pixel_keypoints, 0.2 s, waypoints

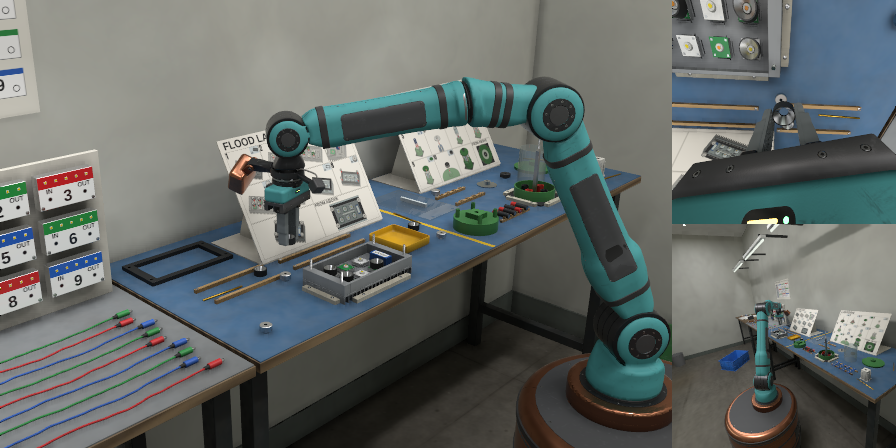R -102 27 1663, -1 93 36, -47 31 -83, 29. Base. Camera 730, 1 -93 -36

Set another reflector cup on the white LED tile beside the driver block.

R486434513488510505485514519 B500500500
